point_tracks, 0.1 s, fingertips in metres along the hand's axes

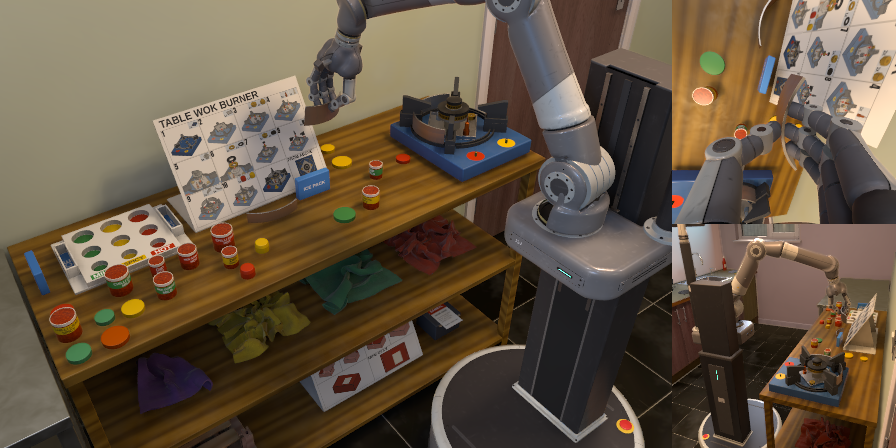R -16 -320 1677, -24 69 68, -71 -60 37, 0, tips 0 -14 175, 30 11 178, 0 7 177, -30 13 178. Base. Camera 1010, -4 -80 -60
0: (339.9, 60.5, 1.595)
1: (331.5, 102.3, 1.673)
2: (326.1, 98.2, 1.681)
3 thumb: (0.000, -0.014, 0.175)
4 index: (0.030, 0.011, 0.178)
5 middle: (0.000, 0.007, 0.177)
6 ring: (-0.030, 0.013, 0.178)
base: (0.000, 0.000, 0.000)

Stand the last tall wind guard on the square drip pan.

0: (340.6, 60.2, 1.596)
1: (332.2, 102.0, 1.675)
2: (326.7, 97.9, 1.682)
3 thumb: (0.000, 0.010, 0.163)
4 index: (0.030, -0.006, 0.170)
5 middle: (0.000, -0.003, 0.172)
6 ring: (-0.030, -0.001, 0.172)
base: (0.000, 0.000, -0.068)
